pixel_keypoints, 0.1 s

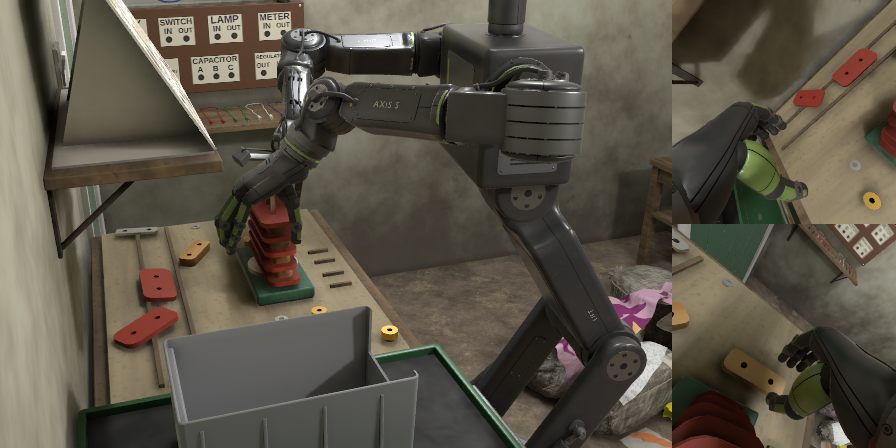R -111 -8 1464, 1 91 41, -32 -38 87, 44, tips 15 17 124, 21 77 126, 4 76 125, -12 77 122, -28 79 109. L -106 21 1081, 2 92 40, 99 -7 12, 78, tips 15 0 124, 21 -93 126, 4 -93 125, -13 -94 122, -27 -93 108. Base. Camera 630, -1 -92 -40

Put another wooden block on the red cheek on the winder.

R442407499447502501440485498t500499500i500500500m500501500r500500500l501500500 L422403500462516500392523500t500500500i500500500m500500500r500501500l500498500 B500500500
